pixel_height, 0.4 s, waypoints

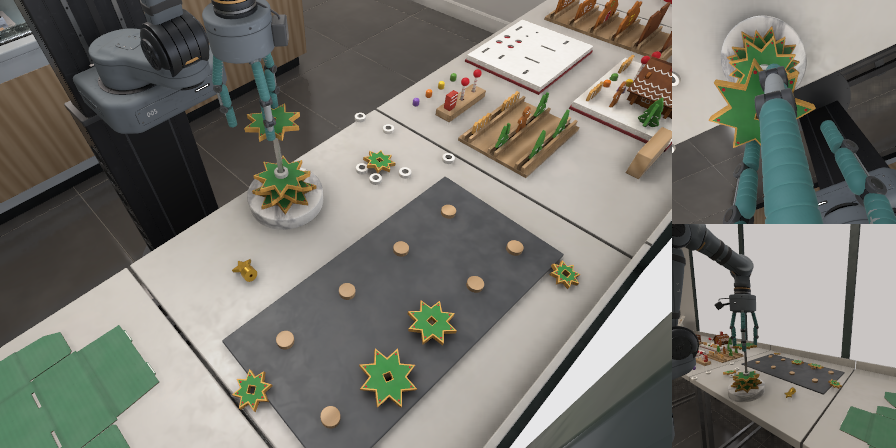R -156 506 670, 0 100 0, -49 0 -87, 80. Base. Camera 725, -3 77 64, 100 3 0

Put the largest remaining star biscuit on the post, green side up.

R263148149500500500497 B500500500
